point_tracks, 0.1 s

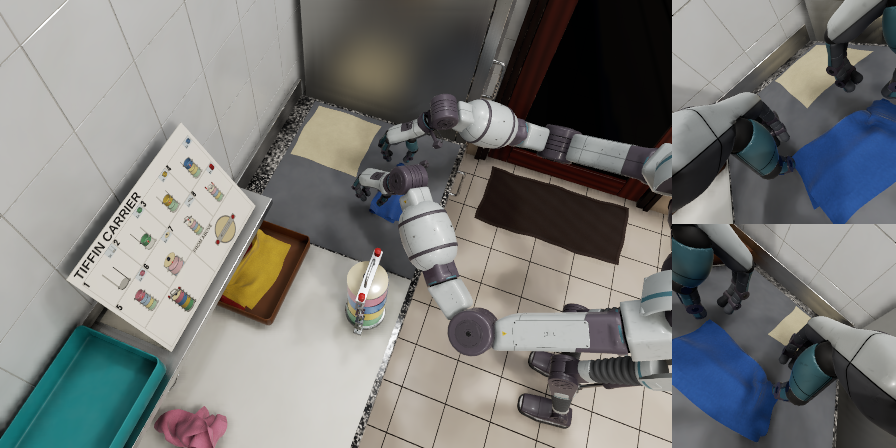R 208 -226 1813, 0 52 86, -98 -19 11, 37, tips 21 30 153, 30 87 154, 6 87 154. L 120 -85 1735, 0 51 86, 81 50 -29, 30, tips 22 -33 154, 29 -83 155, 6 -84 155. Base. Camera 1519, 0 -51 -86
0: (400.5, 132.3, 1.710)
1: (405.2, 157.3, 1.809)
2: (388.5, 154.4, 1.816)
3: (0.021, 0.030, 0.153)
4: (0.030, 0.087, 0.154)
5: (0.006, 0.087, 0.154)
10: (374.6, 174.8, 1.632)
11: (378.7, 200.3, 1.728)
12: (365.7, 192.7, 1.743)
13: (0.022, -0.033, 0.154)
14: (0.029, -0.083, 0.155)
15: (0.006, -0.084, 0.155)
base: (0.000, 0.000, 0.000)

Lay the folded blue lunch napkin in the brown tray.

0: (401.3, 134.0, 1.719)
1: (405.0, 158.7, 1.819)
2: (390.4, 156.1, 1.825)
3: (0.021, 0.033, 0.153)
4: (0.030, 0.085, 0.154)
5: (0.006, 0.084, 0.154)
10: (374.4, 175.9, 1.641)
11: (378.6, 201.4, 1.737)
12: (365.6, 194.0, 1.752)
14: (0.029, -0.084, 0.155)
